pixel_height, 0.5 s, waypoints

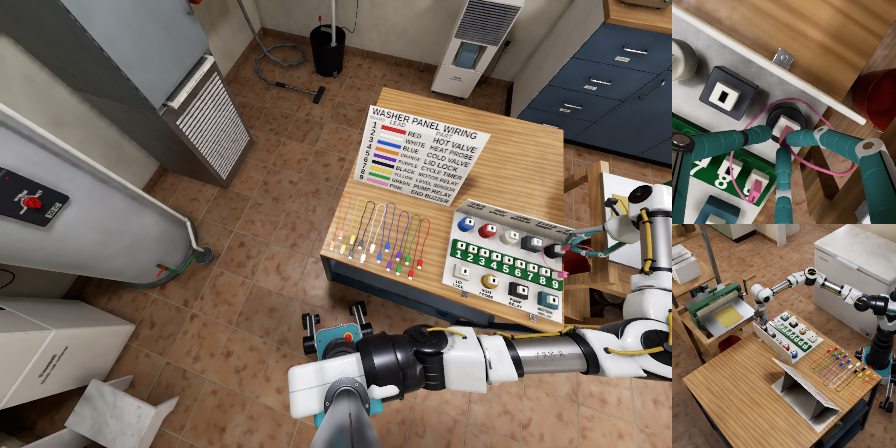R 813 780 220, 2 100 -1, 94 -2 -33, 13, tips 0 -20 200, 8 5 199, -8 4 200. Base. Head -11 69. Camera 886, -1 93 36, 100 1 0

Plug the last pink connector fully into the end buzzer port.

R568245097500500500499i500500500m500500500 B500501500
